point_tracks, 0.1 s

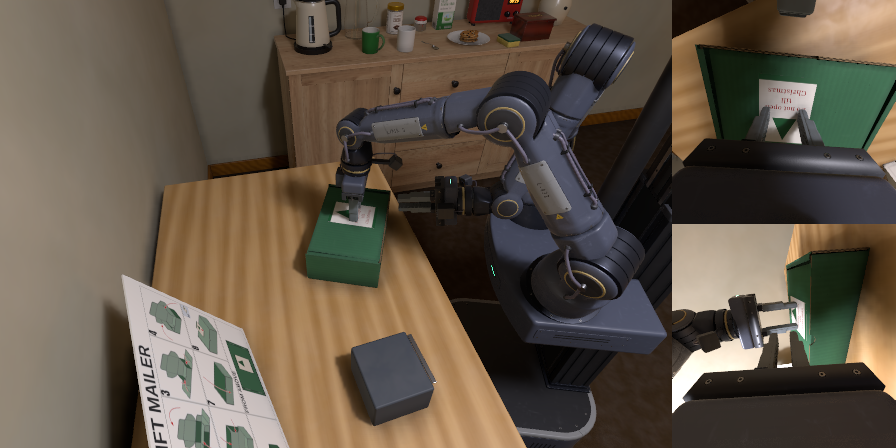R 158 -50 965, -97 2 25, 18 74 65, 16. L 47 -34 1005, 1 73 68, -18 67 -72, 40. Base. Camera 758, -1 -73 -68
0: (455.7, 200.1, 0.935)
1: (401.8, 195.6, 0.953)
2: (402.9, 207.5, 0.977)
10: (355.2, 168.5, 0.923)
11: (352.2, 217.1, 0.983)
12: (355.9, 201.2, 1.026)
base: (0.000, 0.000, 0.000)

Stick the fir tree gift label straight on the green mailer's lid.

0: (455.7, 200.2, 0.935)
1: (401.8, 195.6, 0.953)
2: (402.9, 207.6, 0.976)
10: (364.6, 165.5, 0.913)
11: (361.0, 214.7, 0.973)
12: (364.4, 198.7, 1.016)
